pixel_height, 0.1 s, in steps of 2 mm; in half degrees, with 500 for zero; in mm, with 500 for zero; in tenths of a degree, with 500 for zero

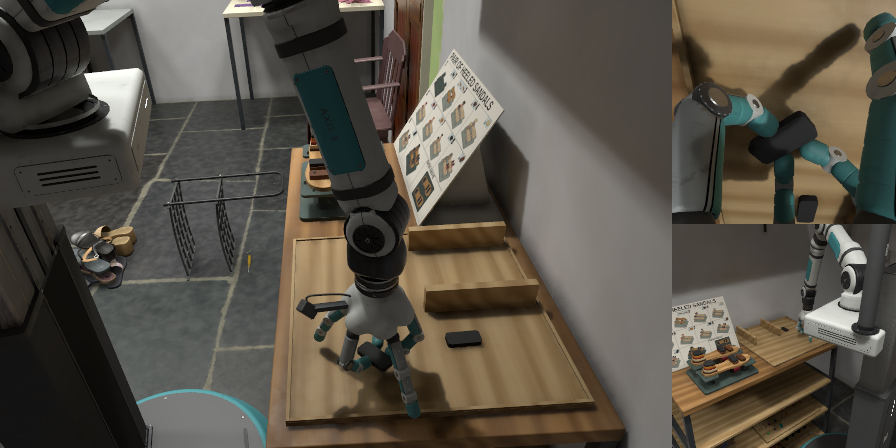R 36 609 526, 0 100 0, 73 0 68, 27, tips 0 -21 132, 94 -31 143, 13 17 132, -13 18 132, -102 -33 139. Base. Camera 1442, -2 56 83, 100 4 0

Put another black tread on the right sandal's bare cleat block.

R374338427501496499485t500502499i499500501m499498499r501497499l500500500 B500500500
